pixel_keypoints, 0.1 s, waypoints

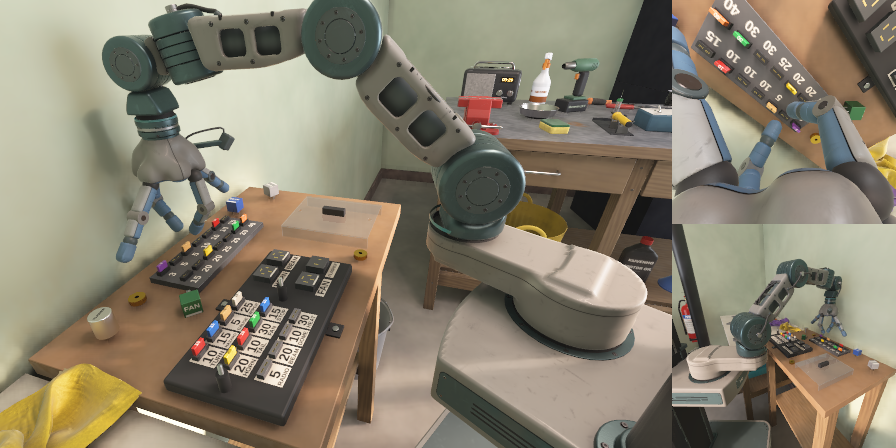R -268 0 617, 2 87 49, -30 48 -83, 160, tips 0 -126 136, 18 0 158, 0 126 136, -18 0 157. Base. Camera 387, -2 -87 -50

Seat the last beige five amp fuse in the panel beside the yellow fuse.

R330412525377473520307546529t500501500i500500500m500499500r500500500 B501500500
